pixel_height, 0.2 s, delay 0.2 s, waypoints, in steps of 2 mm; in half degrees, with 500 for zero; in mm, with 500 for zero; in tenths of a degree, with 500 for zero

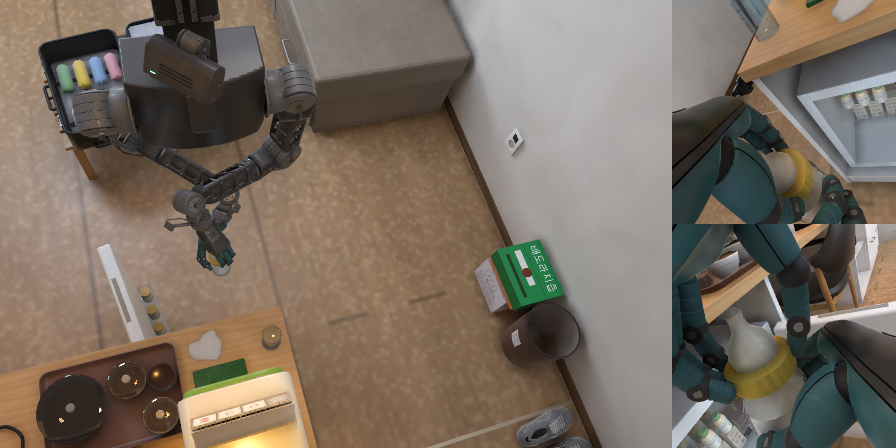R -155 1738 640, 37 59 -72, -89 1 -45, 51, tips 16 14 124, 21 80 125, 4 80 125, -12 75 122. L -165 1680 643, 0 100 1, -74 -1 68, 46, tips 15 -25 124, 21 -86 126, 4 -87 125, -12 -79 122. Base. Camera 2274, 12 90 41, 99 -13 0

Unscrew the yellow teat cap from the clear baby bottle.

R219261269500500500485t499540488i500476495m501486496r501495499 L214253302500501500485t503466487i499523497m502515497r500502500 B500500500
